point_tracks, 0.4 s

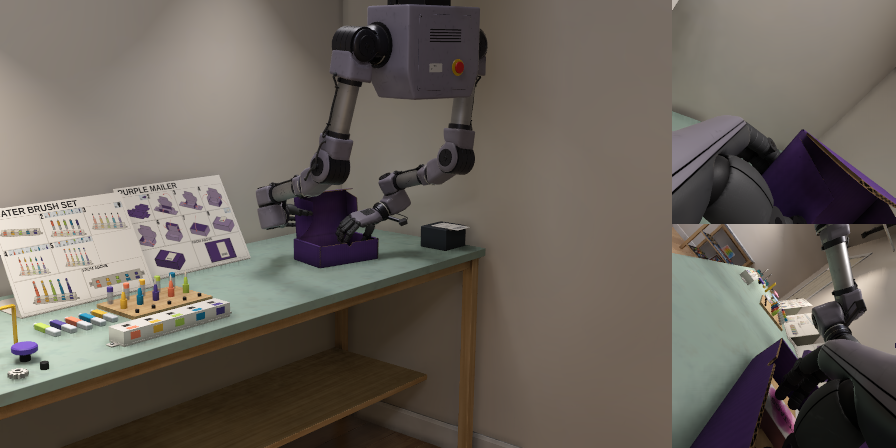R 50 69 2964, -48 87 15, -68 -26 -69, 46, tips 15 17 123, 23 78 125, 5 77 125, -14 78 122, -35 79 110. L -103 -40 2966, 80 6 60, 58 16 -80, 32, tips 15 -23 124, 22 -69 126, 5 -71 125, -13 -69 122, -33 -69 110. Base. Camera 693, 0 -98 -19
0: (368.0, 212.3, 2.946)
1: (356.9, 246.4, 2.987)
2: (343.6, 241.5, 2.942)
3: (0.015, 0.017, 0.123)
4: (0.023, 0.078, 0.125)
5: (0.005, 0.077, 0.125)
6: (-0.014, 0.078, 0.122)
7: (-0.035, 0.079, 0.110)
10: (273.1, 208.3, 2.894)
11: (308.2, 212.1, 2.945)
12: (299.4, 209.7, 2.986)
13: (0.015, -0.023, 0.124)
14: (0.022, -0.069, 0.126)
15: (0.005, -0.071, 0.125)
16: (-0.013, -0.069, 0.122)
17: (-0.033, -0.069, 0.110)
base: (0.000, 0.000, 0.000)

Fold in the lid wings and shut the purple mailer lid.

0: (369.1, 214.6, 2.948)
1: (359.6, 249.4, 2.993)
2: (342.9, 243.2, 2.936)
3: (0.020, 0.001, 0.123)
4: (0.024, 0.078, 0.126)
6: (-0.014, 0.078, 0.121)
10: (271.3, 209.0, 2.880)
11: (308.1, 213.2, 2.925)
12: (296.0, 210.0, 2.981)
13: (0.015, -0.013, 0.125)
14: (0.023, -0.078, 0.126)
15: (0.005, -0.078, 0.126)
16: (-0.013, -0.077, 0.122)
17: (-0.034, -0.077, 0.110)
